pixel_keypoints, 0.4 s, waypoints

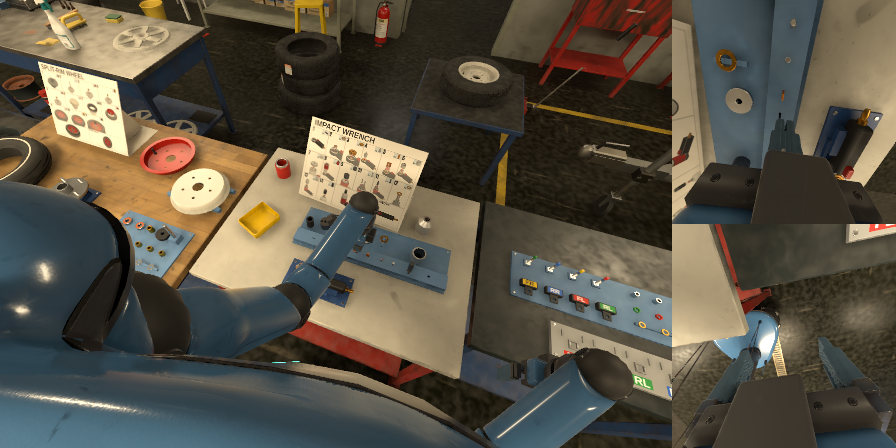R 440 372 655, -1 55 83, 94 29 -18, 94. L 72 74 920, 0 55 84, -39 77 -51, 2. Base. Camera 1733, 1 -55 -83

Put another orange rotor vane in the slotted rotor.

R721729499 L500513441499544451501541444 B500500500
